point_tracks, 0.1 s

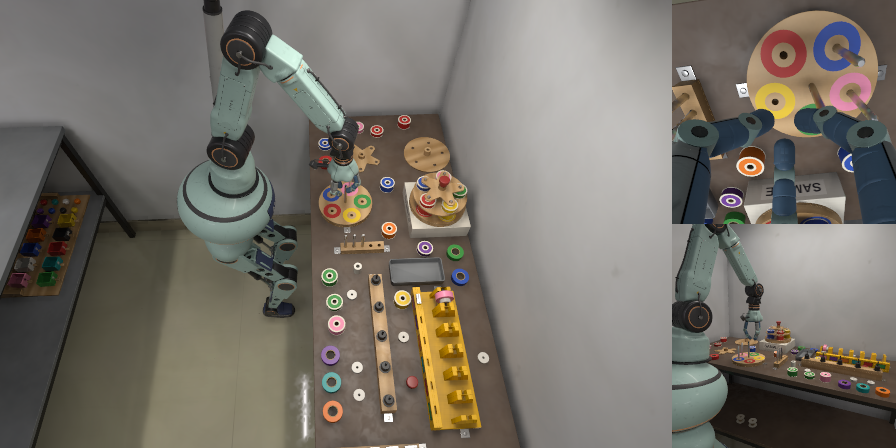R 21 -113 1430, 0 53 85, 57 -70 44, 19, tips 0 -17 146, 16 9 146, -15 9 147. Base. Camera 1290, 0 -54 -84
0: (342.0, 164.4, 1.329)
1: (338.1, 192.3, 1.422)
2: (344.9, 184.2, 1.439)
3: (0.000, -0.017, 0.146)
4: (0.016, 0.009, 0.146)
5: (-0.015, 0.009, 0.147)
base: (0.000, 0.000, 0.000)

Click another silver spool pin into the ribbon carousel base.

0: (349.9, 176.7, 1.302)
1: (345.4, 204.6, 1.394)
2: (352.3, 196.1, 1.412)
3: (0.000, -0.018, 0.146)
